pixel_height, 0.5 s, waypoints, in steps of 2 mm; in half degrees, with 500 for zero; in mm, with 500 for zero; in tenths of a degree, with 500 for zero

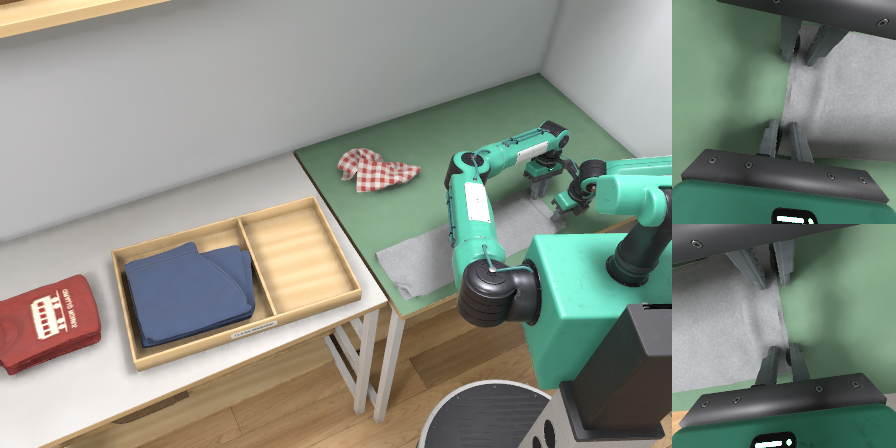R 699 1371 1196, -13 98 14, 89 5 45, 18. L 656 1371 1287, 3 98 -18, -89 -5 -44, 18. Base. Camera 2166, 2 76 64, 100 -3 0

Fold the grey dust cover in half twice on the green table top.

R556217395500500500491 L536194395499500500491 B500500500
